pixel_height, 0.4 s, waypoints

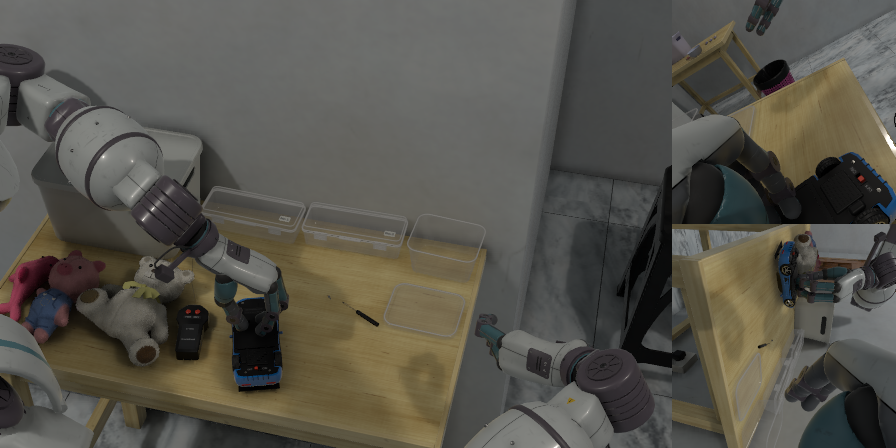R 300 1250 1148, 24 50 83, -96 0 28, 119, tips 21 -14 152, 29 128 154, 6 130 155. L -139 1324 1259, 1 100 0, -100 1 -2, 10, tips 22 -42 153, 33 -73 154, 9 -73 154. Camera 1388, 0 66 75, 100 0 0

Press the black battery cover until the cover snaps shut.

R535340137500500500500t500500500i500502500m500499500 L251315075500500500507t500504500i500497501m500497501
